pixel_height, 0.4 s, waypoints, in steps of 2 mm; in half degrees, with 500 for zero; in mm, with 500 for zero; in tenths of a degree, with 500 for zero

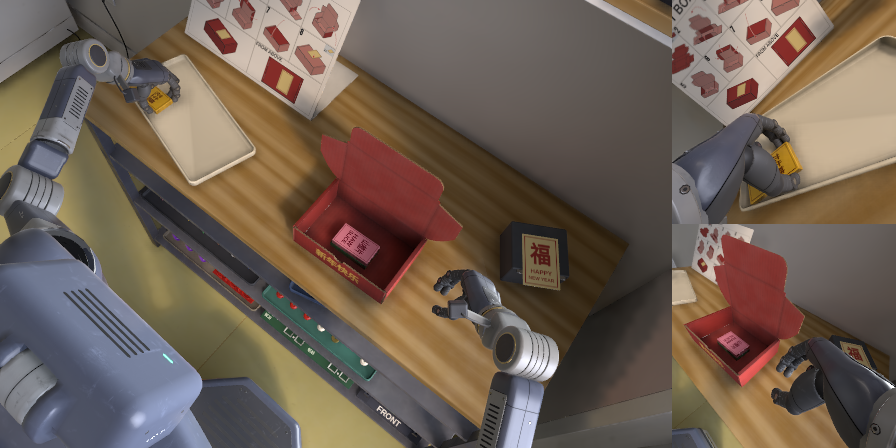R 260 921 311, -41 90 13, 31 1 95, 24, tips 15 27 124, 24 67 125, 7 67 125, -10 40 66, -22 39 60. L -334 1049 824, 0 100 0, -74 0 -67, 47, tips 15 -15 125, 24 -77 125, 6 -76 125, -10 -40 65, -22 -39 59. Base. Camera 1889, 7 89 44, 100 -8 0

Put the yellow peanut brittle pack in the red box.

R440298484500500500499t500500500i500500500m500500500r500500499l500500499 L158093434500500500485t501485498i499509499m500508498r500500496l501499496 B500500500
